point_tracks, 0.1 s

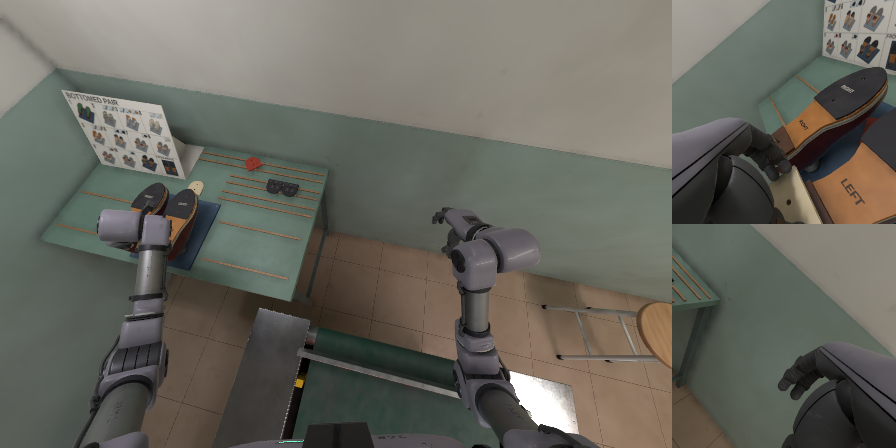R 299 30 635, 0 39 92, -4 -92 39, 71, tips 15 4 125, 24 89 125, 5 89 125, -11 40 66, -27 38 59. L -604 46 717, -1 39 92, 97 21 -8, 50, tips 14 -17 124, 24 -80 125, 5 -82 125, -12 -42 56, -28 -39 51. Base. Camera 1652, 0 -39 -92
0: (463.0, 215.5, 0.525)
1: (444.3, 248.9, 0.617)
2: (437.2, 218.9, 0.653)
3: (0.015, 0.004, 0.125)
4: (0.024, 0.089, 0.125)
5: (0.005, 0.089, 0.125)
6: (-0.011, 0.040, 0.066)
7: (-0.027, 0.038, 0.059)
10: (112.4, 222.5, 0.607)
11: (156.2, 239.6, 0.715)
12: (136.4, 234.9, 0.720)
13: (0.014, -0.017, 0.124)
14: (0.024, -0.080, 0.125)
15: (0.005, -0.082, 0.125)
16: (-0.012, -0.042, 0.056)
17: (-0.028, -0.039, 0.051)
base: (0.000, 0.000, 0.000)

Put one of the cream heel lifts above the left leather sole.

0: (463.2, 215.5, 0.525)
1: (444.5, 248.9, 0.617)
2: (437.3, 219.0, 0.653)
3: (0.015, 0.003, 0.125)
4: (0.025, 0.089, 0.125)
5: (0.005, 0.090, 0.125)
10: (117.8, 224.5, 0.618)
11: (157.9, 240.6, 0.726)
12: (142.5, 236.9, 0.730)
13: (0.017, -0.034, 0.122)
14: (0.023, -0.073, 0.124)
15: (0.005, -0.073, 0.123)
17: (-0.027, -0.040, 0.051)
